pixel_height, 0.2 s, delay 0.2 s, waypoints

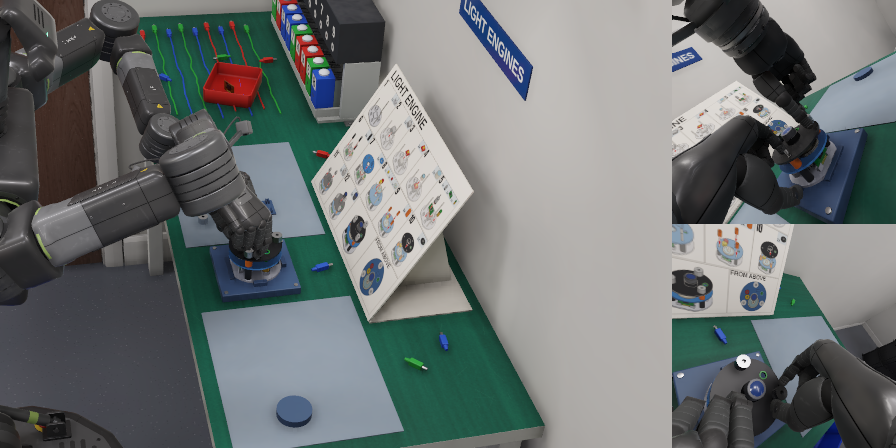R -60 1163 1444, 2 100 2, 80 -1 -60, 9, tips 14 30 124, 15 63 125, 6 44 64, -10 41 57, -22 42 51. L -82 1185 1521, 45 84 -30, -70 54 46, 28, tips 15 -17 125, 15 -77 126, 6 -44 75, -10 -40 66, -21 -39 60. Base. Camera 1246, 5 60 79, 100 -8 0

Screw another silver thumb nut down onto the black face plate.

R248248083497398499502t501499500i500502500m500500504r500501506l500499505 L240231058500499502497t500500500i501505499m500500500r500500500l500500500 B500500500
